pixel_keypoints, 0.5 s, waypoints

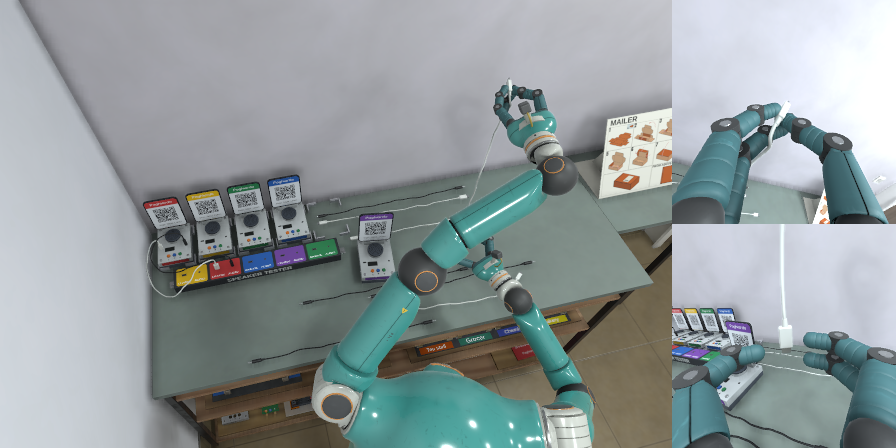R 373 44 1393, -51 -70 50, 86 -41 30, 38, tips 0 -28 130, 12 27 131, -12 27 131. L 371 -276 990, -12 -80 58, 88 -36 -32, 0, tips 0 5 144, 12 -11 147, -12 -1 145. Base. Camera 1388, -1 -59 -80

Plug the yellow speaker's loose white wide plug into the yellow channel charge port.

R650555514614519510626508509t500504500i500497500m500496500 L695362500680299499668307501t500488494i500513495m500505497 B500500500
